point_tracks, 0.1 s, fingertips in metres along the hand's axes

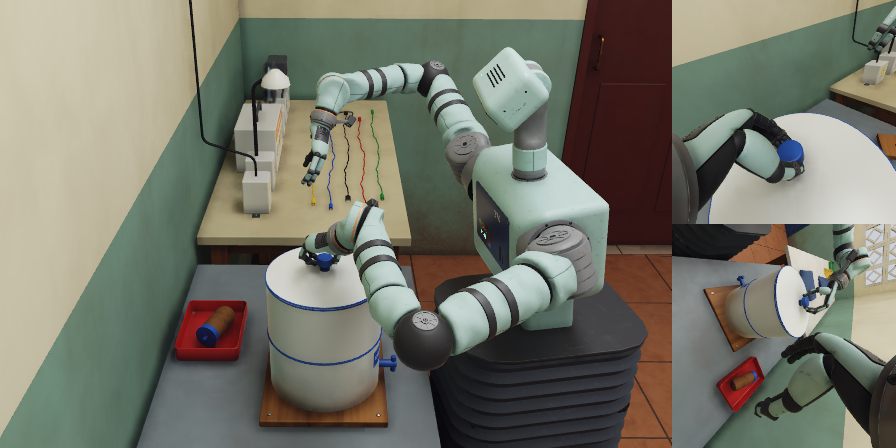R -69 -124 1702, -46 74 48, 9 58 -81, 69, tips 13 -1 104, 18 80 105, 4 80 105. L -25 72 1466, 10 51 85, 98 10 -18, 27, tips 13 -18 104, 17 -57 105, 3 -58 105. Base. Camera 1081, 0 -88 -47
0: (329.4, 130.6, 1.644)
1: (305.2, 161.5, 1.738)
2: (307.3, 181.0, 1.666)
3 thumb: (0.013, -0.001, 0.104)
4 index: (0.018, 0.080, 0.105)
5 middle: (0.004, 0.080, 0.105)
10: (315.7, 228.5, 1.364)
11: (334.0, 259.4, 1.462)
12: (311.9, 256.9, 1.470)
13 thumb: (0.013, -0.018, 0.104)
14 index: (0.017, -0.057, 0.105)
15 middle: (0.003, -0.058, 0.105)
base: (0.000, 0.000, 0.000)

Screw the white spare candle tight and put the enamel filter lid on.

0: (329.4, 130.6, 1.644)
1: (305.2, 161.5, 1.738)
2: (307.3, 180.9, 1.666)
3 thumb: (0.012, -0.001, 0.104)
4 index: (0.018, 0.080, 0.106)
10: (315.7, 228.3, 1.363)
11: (334.2, 259.2, 1.461)
12: (311.3, 256.7, 1.469)
13 thumb: (0.013, -0.017, 0.104)
14 index: (0.017, -0.059, 0.105)
15 middle: (0.003, -0.059, 0.105)
